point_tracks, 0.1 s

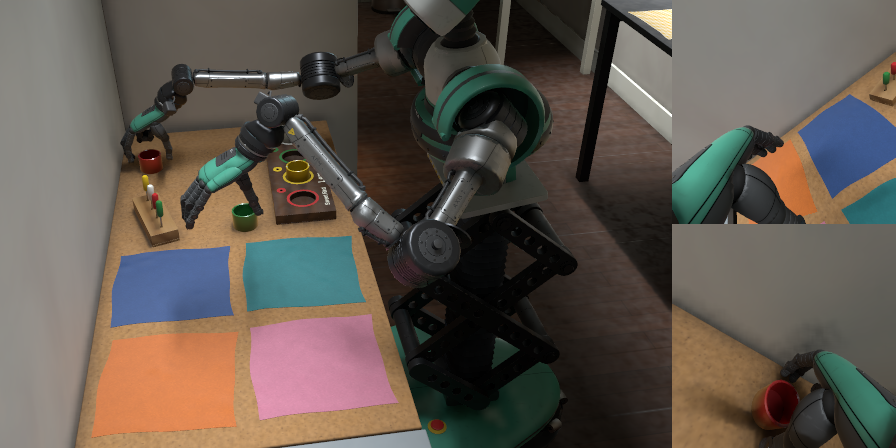R -463 -170 1916, 2 83 56, -100 2 0, 78, tips 15 0 124, 24 93 125, 6 94 125, -10 41 66, -21 39 59. L -196 -20 1351, 2 83 56, 99 -9 11, 96, tips 15 12 123, 21 -106 124, 4 -106 125, -12 -107 122, -28 -104 102. Base. Camera 1763, -1 -83 -56
0: (141.2, 111.2, 1.848)
1: (168.8, 154.5, 1.916)
2: (129.3, 155.4, 1.916)
3: (0.015, 0.000, 0.124)
4: (0.024, 0.093, 0.125)
5: (0.006, 0.094, 0.125)
6: (-0.010, 0.041, 0.066)
7: (-0.021, 0.039, 0.059)
10: (216.5, 151.5, 1.284)
11: (256.5, 208.6, 1.358)
12: (190.1, 214.7, 1.345)
13: (0.015, 0.012, 0.123)
14: (0.021, -0.106, 0.124)
15: (0.004, -0.106, 0.125)
16: (-0.012, -0.107, 0.122)
17: (-0.028, -0.104, 0.102)
base: (0.000, 0.000, 0.000)

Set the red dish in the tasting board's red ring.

0: (141.9, 112.4, 1.850)
1: (169.3, 155.6, 1.918)
2: (129.8, 156.5, 1.918)
5: (0.006, 0.093, 0.125)
6: (-0.010, 0.040, 0.065)
7: (-0.021, 0.039, 0.060)
10: (216.6, 151.5, 1.284)
11: (256.5, 208.7, 1.357)
12: (190.1, 214.7, 1.345)
